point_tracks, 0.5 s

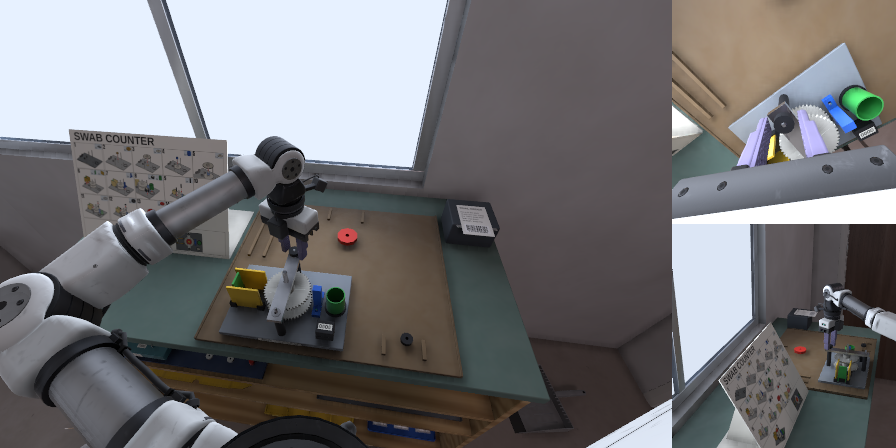R -92 56 637, 0 73 69, 86 35 -38, 35. Base. Head -20 43. Camera 595, 0 -73 -69
0: (286.6, 206.9, 0.554)
1: (283.3, 243.9, 0.647)
2: (303.3, 253.6, 0.626)
base: (0.000, 0.000, 0.000)
head: (-0.350, 0.758)

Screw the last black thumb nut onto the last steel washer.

0: (304.9, 205.7, 0.518)
1: (296.0, 246.4, 0.608)
2: (322.9, 253.9, 0.593)
head: (-0.352, 0.758)
